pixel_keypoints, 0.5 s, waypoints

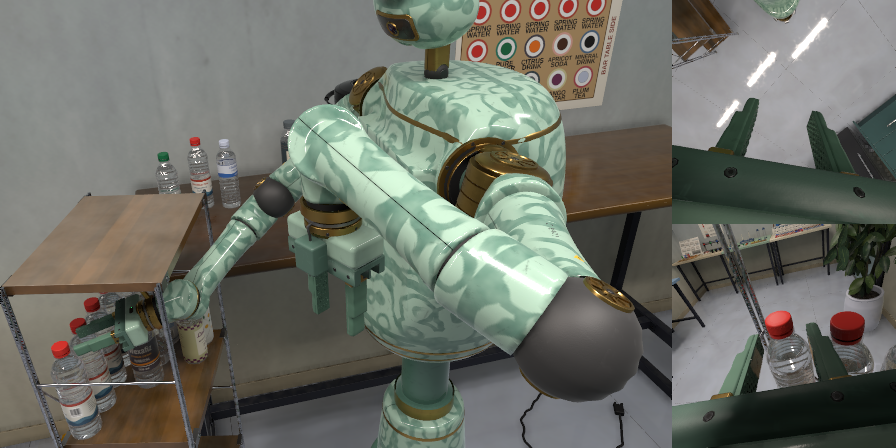R -492 226 1091, -92 35 -15, -31 -45 84, 44. L 2 106 671, 4 88 47, 68 32 -66, 50. Base. Camera 1839, -3 -88 -47

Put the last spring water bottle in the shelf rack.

R395596585336614584339585586 L496498500521650499482612499 B500500500
